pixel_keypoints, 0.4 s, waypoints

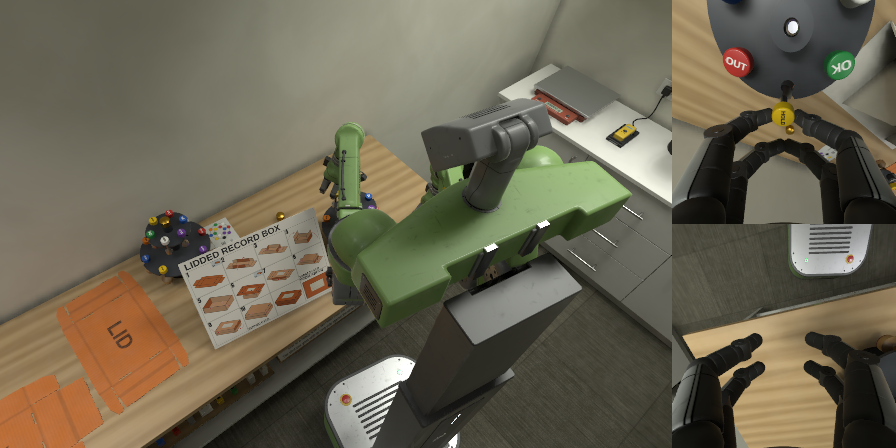R 313 -11 1533, -4 61 79, -89 34 -31, 46, tips 18 -31 146, 18 31 147, -18 31 147, -18 -31 147. L -19 -110 1492, -23 53 82, -39 72 -58, 16, tips 18 15 146, 18 -17 146, -18 -4 142, -18 6 143. Base. Camera 1324, 4 -61 -79

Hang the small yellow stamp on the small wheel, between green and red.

R599459500601488501582500499t500500501i500499500m500499500r500501500 L504415498494453501496447496t500476488i501536481m500521487r500478487 B500501500
